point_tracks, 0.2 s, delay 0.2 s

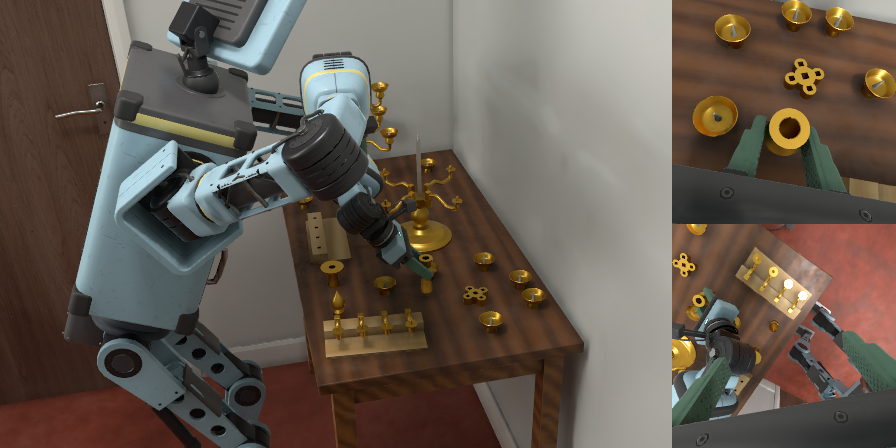R 13 -84 1492, 8 86 50, -59 45 -67, 110. L 197 99 1755, 72 58 37, 5 50 -86, 35. Base. Camera 1055, -8 -86 -50
0: (336.7, 118.6, 1.432)
1: (361.4, 164.3, 1.535)
2: (321.0, 192.5, 1.448)
10: (386.3, 236.5, 1.710)
11: (426.2, 274.6, 1.732)
12: (422.7, 261.0, 1.779)
base: (0.000, 0.000, 0.000)

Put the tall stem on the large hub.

0: (336.4, 118.4, 1.432)
1: (361.2, 164.1, 1.535)
2: (320.7, 192.4, 1.448)
10: (383.5, 185.8, 1.711)
11: (422.3, 220.8, 1.747)
12: (421.2, 216.3, 1.764)
